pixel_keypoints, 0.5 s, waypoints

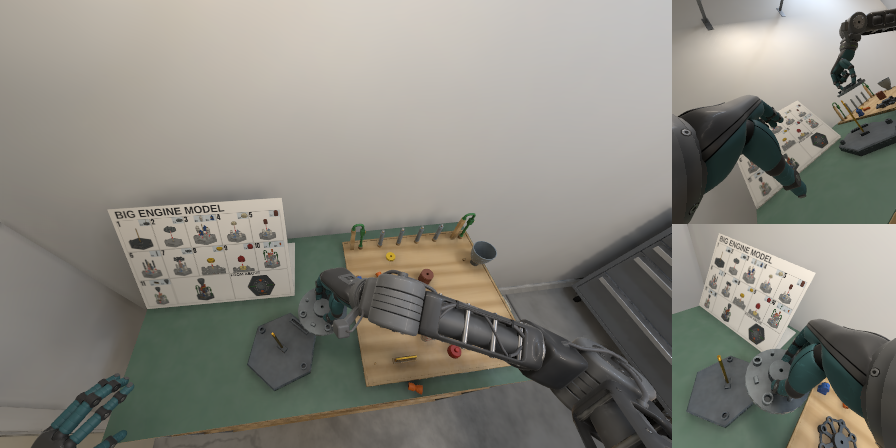R -28 178 546, -32 69 65, -40 -72 57, 19, tips 15 23 124, 15 70 125, 7 45 63, -10 42 56. L -390 344 456, 34 -13 93, -27 93 23, 96, tips 15 12 123, 21 -106 124, 4 -106 125, -13 -107 122. Base. Camera 721, 0 -62 -78

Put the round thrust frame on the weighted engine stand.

R448609412438658439437640426t501521494i503480494m500500500r499501499 L187875500 B500500500
